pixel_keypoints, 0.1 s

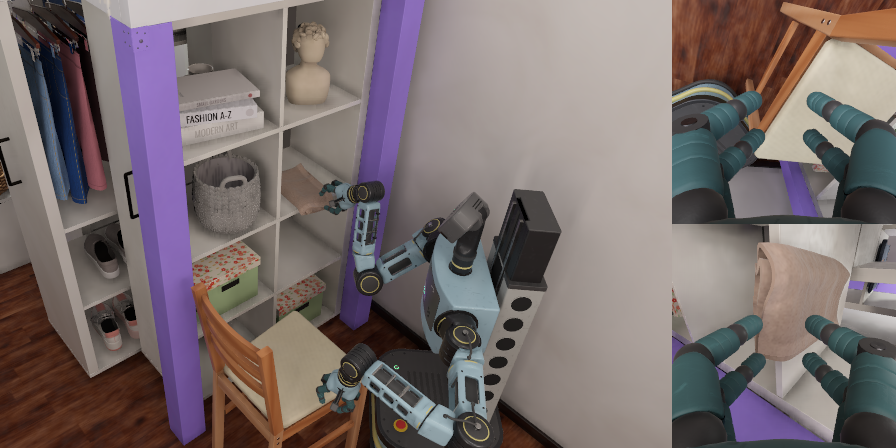R -25 -87 2012, -61 7 79, -33 -93 -18, 33, tips 19 -25 131, 19 25 131, -19 24 131, -19 -25 131. L -5 473 1576, -27 63 73, -88 -46 8, 35, tips 18 26 131, 19 -25 131, -19 -25 131, -19 25 131. Camera 1955, 9 -79 -61

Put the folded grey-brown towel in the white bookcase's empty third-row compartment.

R514455500494470500490452500t500500500i500500500m500500500r500500500 L510730500487751500507767500t500500500i500500500m500500500r500500500
